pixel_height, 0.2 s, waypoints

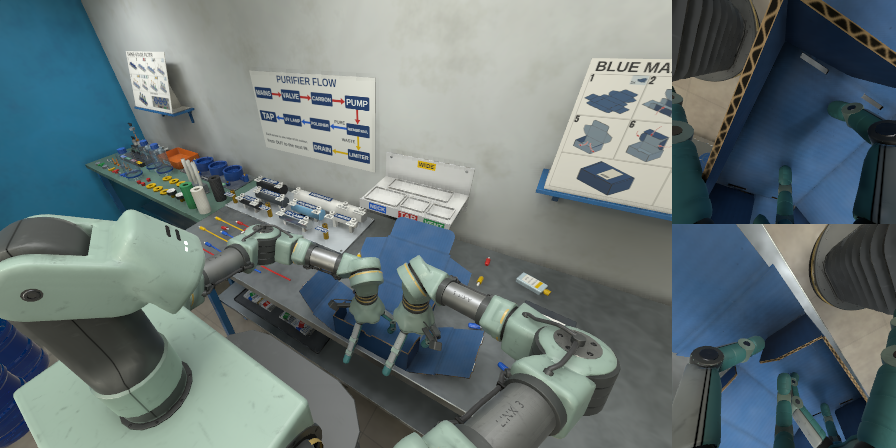R 139 723 449, 0 100 0, -98 0 20, 104, tips 0 -33 147, 98 56 127, -30 17 146. L 33 770 518, 1 100 1, -44 -1 90, 142, tips 0 62 144, 98 -57 127, -56 -30 145. Base. Camera 784, -5 59 80, 100 8 0

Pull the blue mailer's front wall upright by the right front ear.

R416325113499499500500t500500500i499500501m500500500 L366331003497498502500t500498501i502499498m497501500 B500500500
